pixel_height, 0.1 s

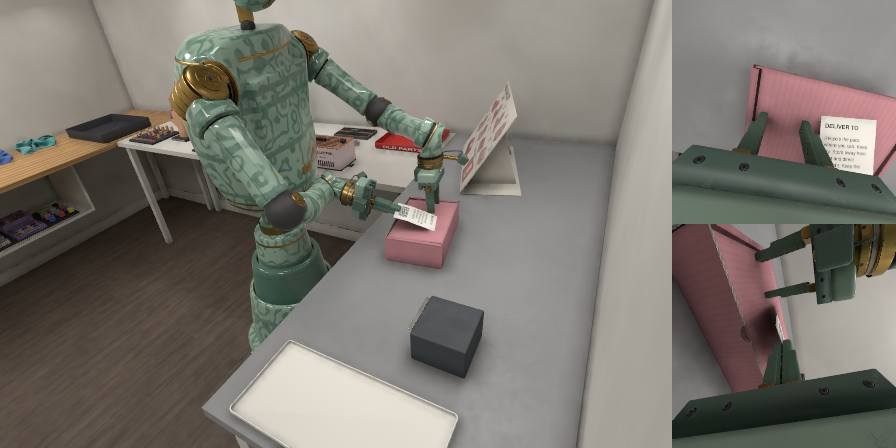R 96 557 948, 89 25 -38, 24 -97 -9, 0. L 210 584 1001, 6 100 -3, -43 0 -90, 45. Base. Camera 671, -7 52 85, 99 13 0

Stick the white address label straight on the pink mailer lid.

R397206120500500500499 L433203085500500500500 B500500500
